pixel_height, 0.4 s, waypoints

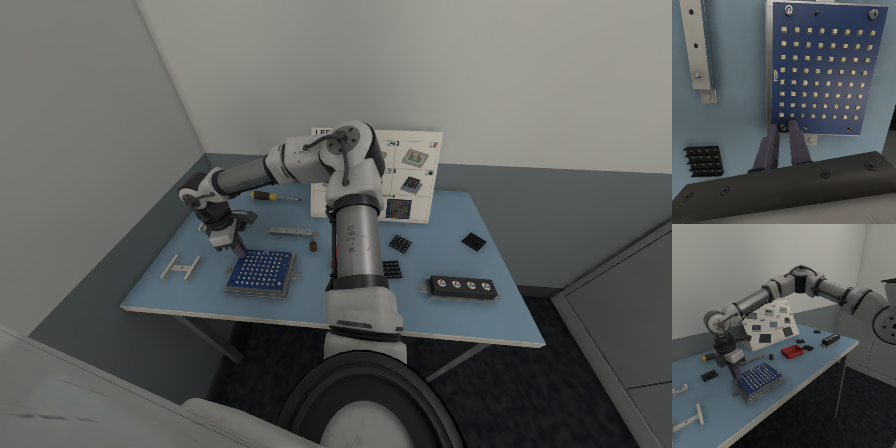R -280 534 400, 11 99 0, 18 -2 -98, 15. Base. Camera 577, 0 72 69, 100 0 0

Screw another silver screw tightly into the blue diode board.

R241250042493450500500 B500500500
